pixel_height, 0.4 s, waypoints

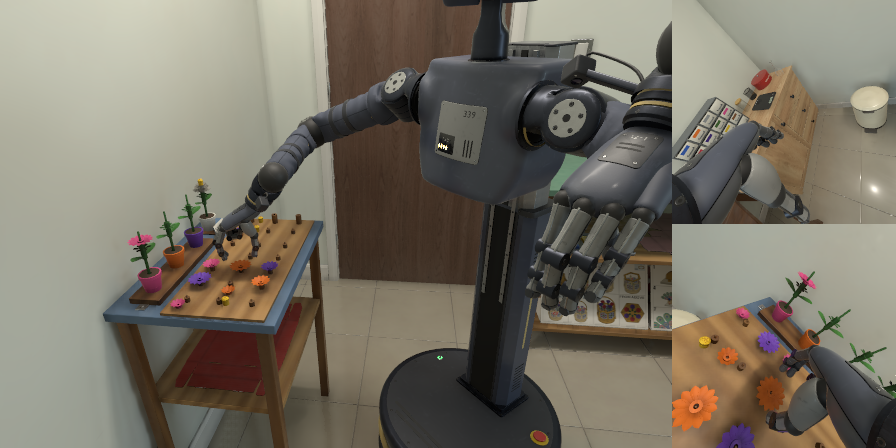R -274 525 963, -1 100 0, -100 -1 -5, 59, tips 15 10 124, 24 84 125, 6 84 125, -10 40 66, -21 39 59. L 224 228 357, 0 100 0, 85 0 53, 96, tips 15 12 123, 21 -106 124, 4 -106 125, -13 -107 122, -28 -104 102. Base. Camera 588, -2 43 90, 100 5 0

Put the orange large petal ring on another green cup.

R239260041500500500500t500500500i500500500m500499500r500500500l501500500 L577268360 B500500500
